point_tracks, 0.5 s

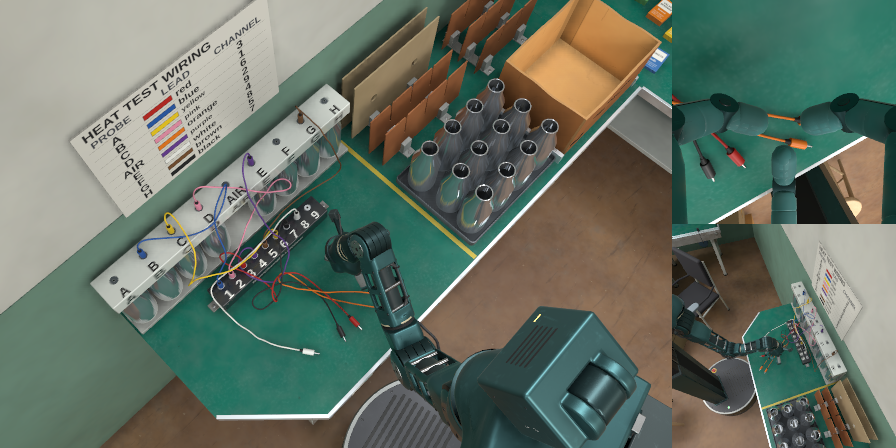R 54 95 1491, 23 29 93, 96 11 -27, 27, tips 0 -21 137, 19 11 137, -19 11 137. Base. Camera 1505, 1 -39 -92
0: (347.0, 250.9, 1.380)
1: (348.4, 262.7, 1.498)
2: (367.7, 265.2, 1.485)
3: (0.000, -0.021, 0.137)
4: (0.019, 0.011, 0.137)
5: (-0.019, 0.011, 0.137)
base: (0.000, 0.000, 0.000)

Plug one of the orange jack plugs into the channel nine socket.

0: (353.9, 271.2, 1.424)
1: (369.2, 286.5, 1.530)
2: (386.9, 284.8, 1.508)
